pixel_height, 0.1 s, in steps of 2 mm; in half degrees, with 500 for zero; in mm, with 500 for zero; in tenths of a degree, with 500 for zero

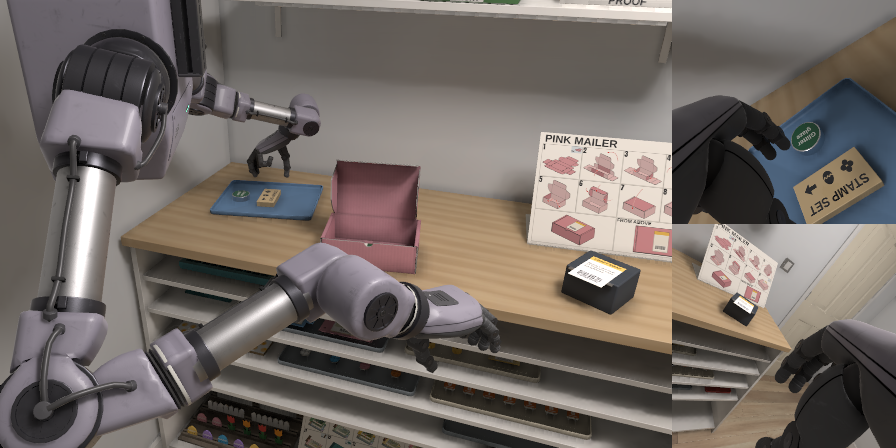R 158 498 637, 27 94 20, 78 -34 52, 52, tips 15 13 124, 24 80 126, 5 80 125, -14 81 121, -35 81 109. L -183 628 1618, 0 100 0, 99 0 -13, 76, tips 15 -2 125, 25 -92 126, 5 -92 126, -11 -40 66, -27 -38 60. Base. Camera 1593, 0 44 90, 100 -1 0

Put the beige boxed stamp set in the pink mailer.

Rt500500501i500500500m500500500r500500500l500500500 L269176472500499500501t500500500i500500500m500500500r500500500l500500500 B500500500
